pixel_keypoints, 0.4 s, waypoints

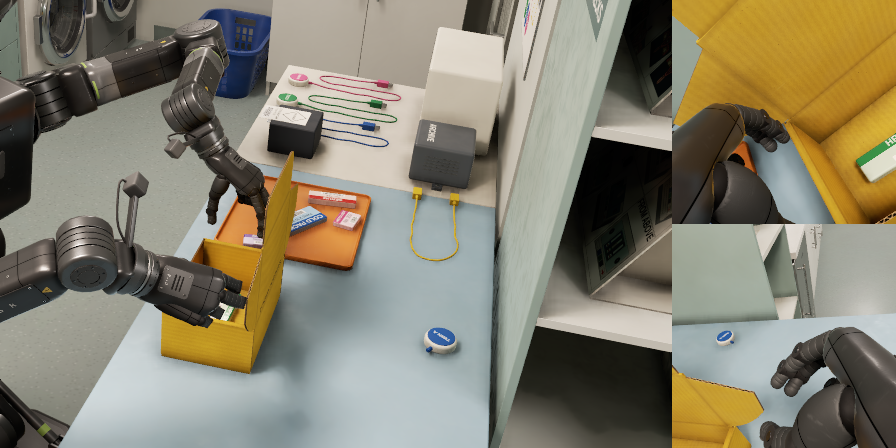R -168 91 1258, 14 22 96, 95 25 -20, 30, tips 15 24 124, 23 69 125, 7 70 125, -10 40 66, -21 39 59. L -176 -1 1626, -10 85 51, -96 -21 17, 80, tips 15 1 125, 24 -94 126, 7 -94 125, -10 -40 66, -22 -40 58. Base. Camera 1853, 12 -85 -52

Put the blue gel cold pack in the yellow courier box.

R353575501364590500394603501t500500500i500500500m500500500r500500500l500500499 L431362590403434591451456582t500500500i500500500m500500500r500500500l501501501 B500500500
